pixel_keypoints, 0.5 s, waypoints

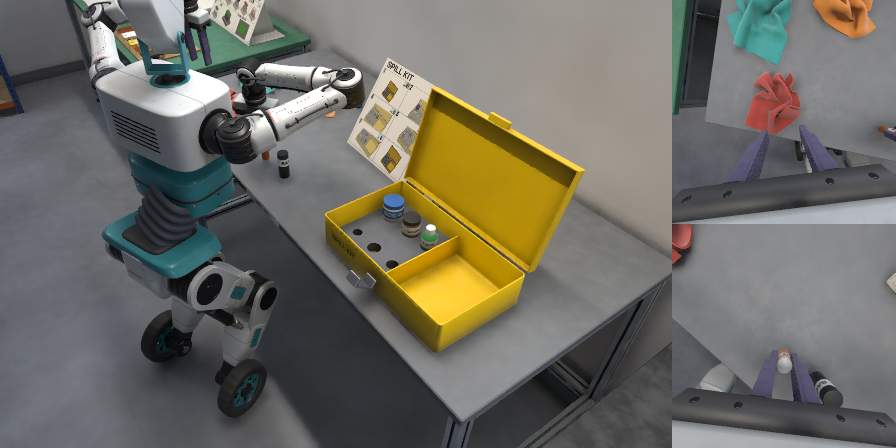R -223 -248 1713, 6 67 74, 93 23 -28, 23. L -445 -545 1812, 6 71 70, 81 38 -45, 56. Base. Camera 994, -1 -76 -65

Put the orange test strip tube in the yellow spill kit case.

R429291458430341460440344461 L356200499373257500357248500 B500500500
